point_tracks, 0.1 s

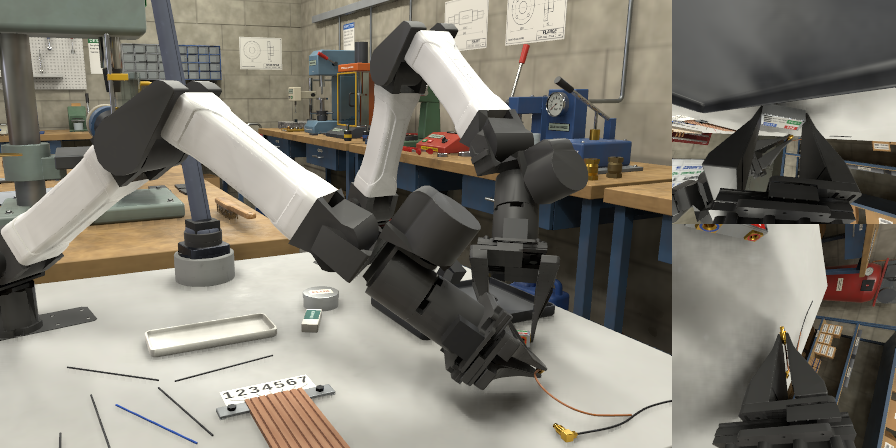R 209 149 628, 82 58 -3, 56 -80 -20, 7. L 219 134 752, -17 90 -41, 96 5 -28, 51. Camera 308, -1 -98 -21
0: (439.5, 298.7, 0.632)
1: (525.2, 374.2, 0.631)
2: (541.0, 355.1, 0.625)
10: (513.3, 242.6, 0.801)
11: (538.3, 332.2, 0.742)
12: (479.7, 326.3, 0.762)

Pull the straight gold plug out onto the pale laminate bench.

0: (441.2, 296.4, 0.634)
1: (529.2, 369.4, 0.631)
2: (541.0, 354.9, 0.627)
10: (513.3, 242.6, 0.801)
11: (534.1, 331.8, 0.743)
12: (483.7, 326.7, 0.761)
